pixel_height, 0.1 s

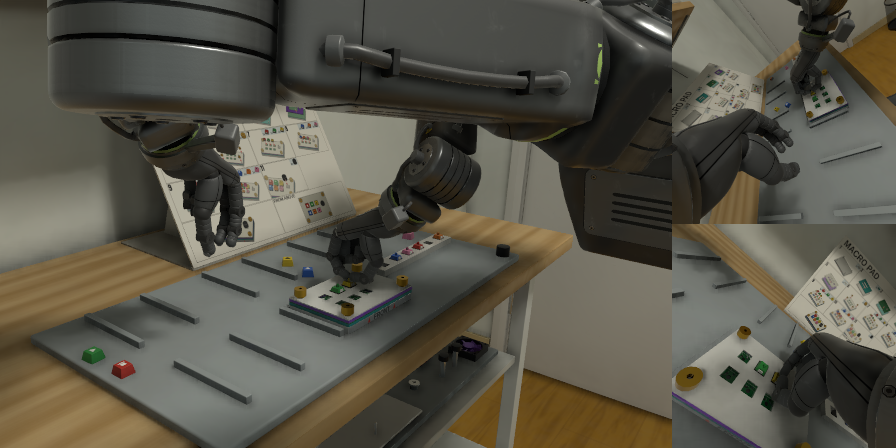R 26 322 774, -12 99 2, -78 -10 62, 0, tips 15 32 89, 16 44 91, 6 37 52, -8 34 48, -17 32 45. L -123 221 639, 0 100 0, -32 0 -95, 21, tips 13 -23 104, 20 -56 106, 5 -57 105, -9 -34 55, -18 -33 50. Base. Camera 361, 1 30 95, 100 -3 0

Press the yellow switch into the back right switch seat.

R349286031500500499500t501507498i501493497m500500500r500500500l500500501 L216240139500500500501t500500500i500500500m500500500r500500500l501500499 B500500500
